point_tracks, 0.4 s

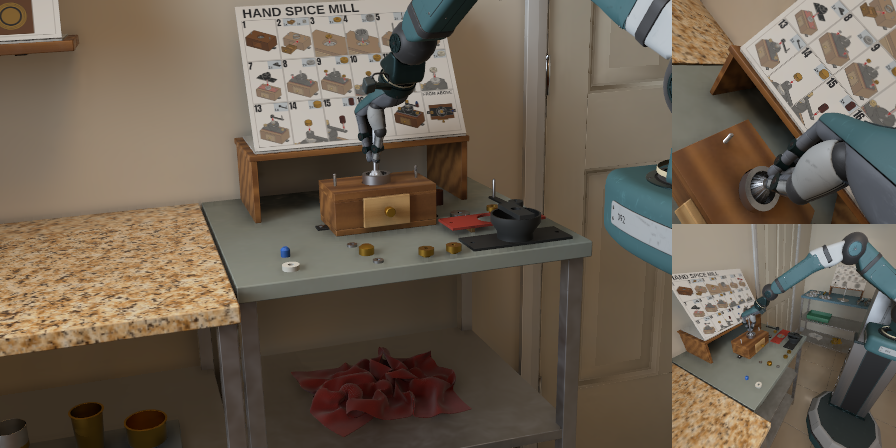R 69 -127 1511, 5 95 30, -49 -23 84, 0, tips 16 39 124, 21 49 125, 4 55 125. Base. Camera 1273, -5 -96 -28
0: (370.2, 87.7, 1.475)
1: (375.5, 154.4, 1.503)
2: (369.7, 152.6, 1.519)
3: (0.016, 0.039, 0.124)
4: (0.021, 0.049, 0.125)
5: (0.004, 0.055, 0.125)
base: (0.000, 0.000, 0.000)

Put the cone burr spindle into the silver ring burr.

0: (370.2, 87.7, 1.476)
1: (377.1, 155.0, 1.498)
2: (368.1, 152.2, 1.524)
3: (0.016, 0.031, 0.124)
4: (0.022, 0.061, 0.126)
5: (0.004, 0.062, 0.125)
